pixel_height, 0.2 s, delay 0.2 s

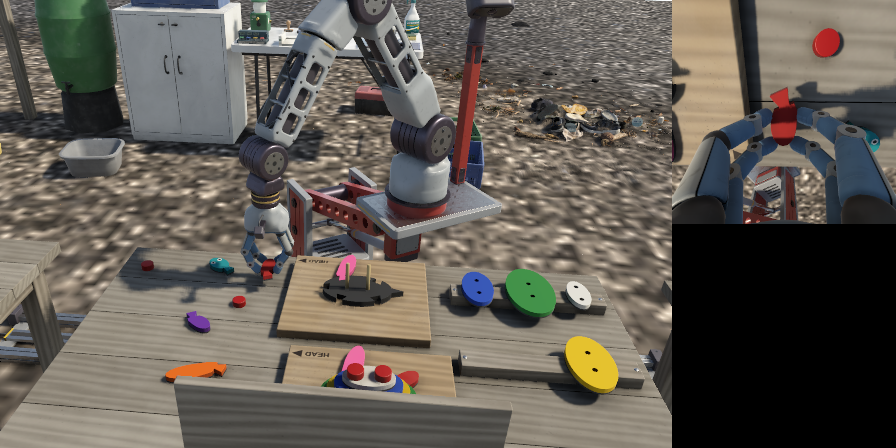R -138 705 1068, 0 100 0, -100 0 5, 24, tips 18 -19 147, 18 21 147, -18 14 145, -18 -16 145. Camera 752, 1 49 87, 100 -2 0

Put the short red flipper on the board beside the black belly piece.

R315246096501538499485t500505499i500491497m500499499r500502499
